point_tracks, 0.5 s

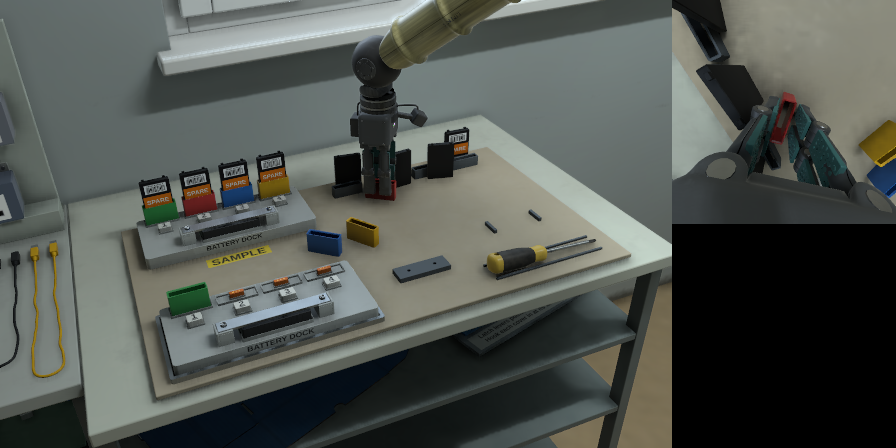R 82 -81 1273, 5 84 54, -28 53 -80, 23. Base. Camera 667, -5 -84 -54
0: (377.5, 120.9, 1.208)
1: (381.3, 174.3, 1.290)
2: (375.9, 185.4, 1.256)
base: (0.000, 0.000, 0.000)

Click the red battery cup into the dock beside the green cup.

0: (378.1, 121.2, 1.209)
1: (380.1, 177.6, 1.281)
2: (377.6, 182.7, 1.265)
